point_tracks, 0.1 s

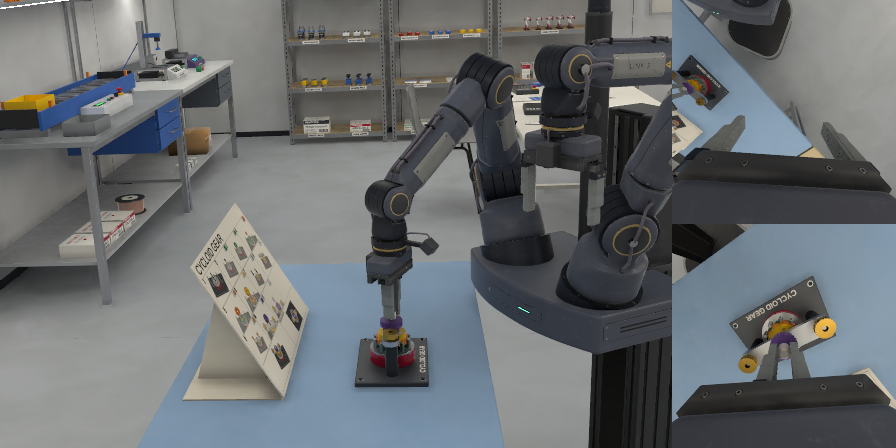R 109 169 1682, 5 95 29, -47 28 -84, 17. L 352 -22 1352, 5 96 29, 65 19 -74, 110. Base. Camera 775, -5 -95 -29
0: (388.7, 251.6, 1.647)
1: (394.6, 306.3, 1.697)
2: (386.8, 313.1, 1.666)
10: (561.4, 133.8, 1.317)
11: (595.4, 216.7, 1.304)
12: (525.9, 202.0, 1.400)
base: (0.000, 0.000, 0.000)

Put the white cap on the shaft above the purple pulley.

0: (388.7, 251.5, 1.646)
1: (395.7, 305.3, 1.701)
2: (385.8, 314.0, 1.662)
10: (561.5, 133.7, 1.317)
11: (595.5, 216.7, 1.303)
12: (526.0, 202.0, 1.400)
